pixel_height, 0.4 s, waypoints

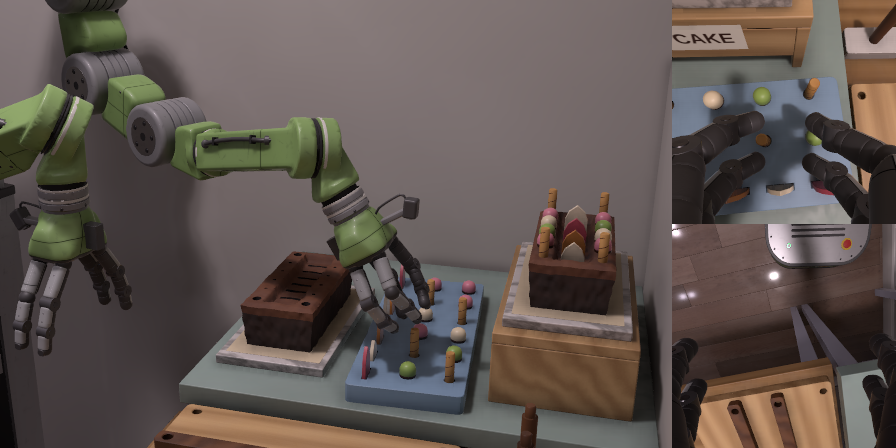R -331 471 1017, 0 100 0, 45 0 89, 126, tips 18 -74 147, 18 74 147, -18 74 147, -18 -74 147. L 95 486 1072, 50 85 -17, -33 0 -94, 30, tips 18 23 146, 18 -23 146, -18 -23 146, -18 23 146. Base. Camera 587, 0 32 95, 100 0 0

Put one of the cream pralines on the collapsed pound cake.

R075317117500500500500 L406309102500500500501t500500500i500500500m500500500r500500500 B564519555
